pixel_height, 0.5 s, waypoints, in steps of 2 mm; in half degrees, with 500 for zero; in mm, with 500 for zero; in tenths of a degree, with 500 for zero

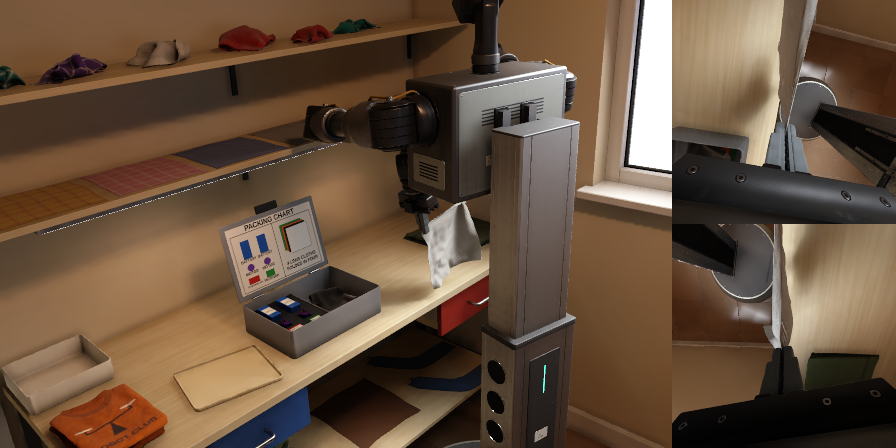R 349 673 1885, 0 100 0, -85 0 52, 2. L 209 712 1735, 18 98 12, 66 -3 -75, 2. Base. Camera 1746, -3 36 93, 100 7 0

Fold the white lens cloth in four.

R465199531500529499501 L421220531486495520503 B500500500
